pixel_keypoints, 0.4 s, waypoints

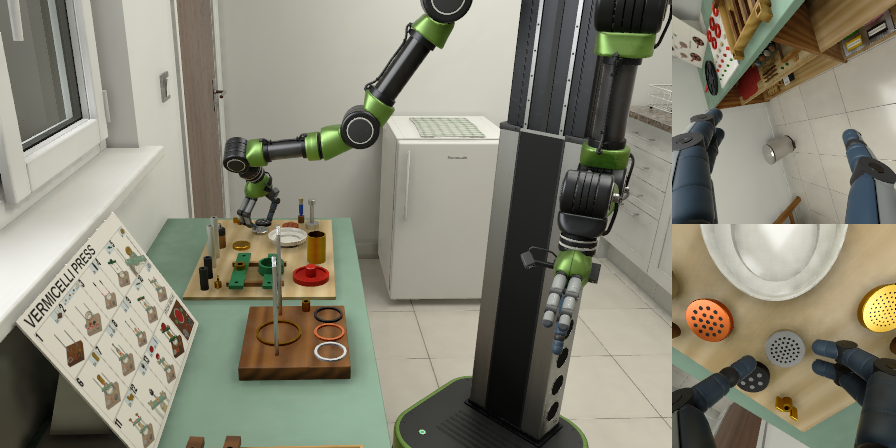R -222 -3 1738, 0 92 39, -64 30 -71, 56, tips 0 -37 135, 12 36 136, -12 36 136. L 358 178 955, -34 88 -33, 33 44 84, 126, tips 0 75 145, 12 -74 147, -12 -74 147. Base. Camera 683, 1 -93 -37

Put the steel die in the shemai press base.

R422451506433502503416513507t500500500i500500500m500500500 L734563500m500499500 B500500500
